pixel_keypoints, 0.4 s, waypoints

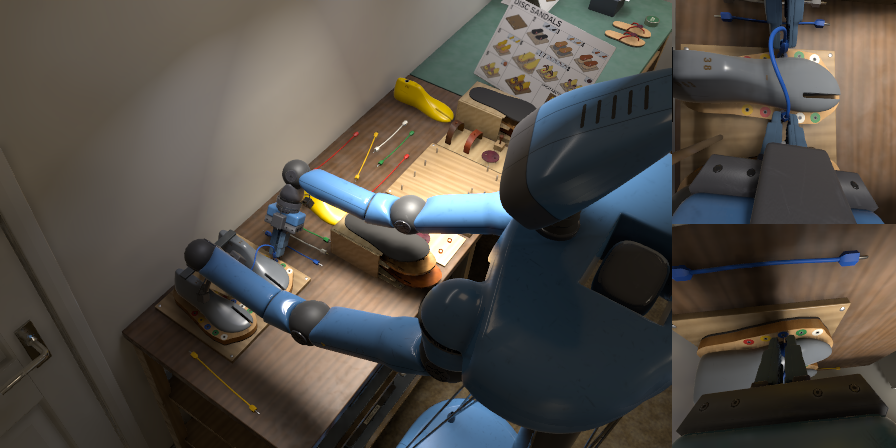R -160 72 1805, -26 91 33, 87 37 -33, 11. L -233 145 1739, 36 33 87, 69 53 -49, 11. Base. Camera 2285, 0 -67 -75

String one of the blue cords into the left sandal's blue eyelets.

R451481503438539502443543504 L387565504413587505408580502 B500500500
